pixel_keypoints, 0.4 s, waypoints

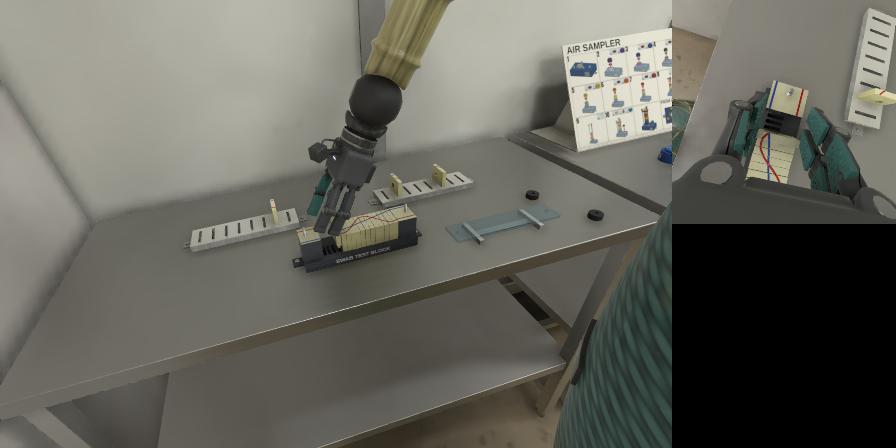R -21 -14 653, -37 83 42, -26 -53 81, 51. Base. Camera 457, -10 -82 -57

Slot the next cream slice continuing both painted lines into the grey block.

R512407502493502508485478496 B500500500
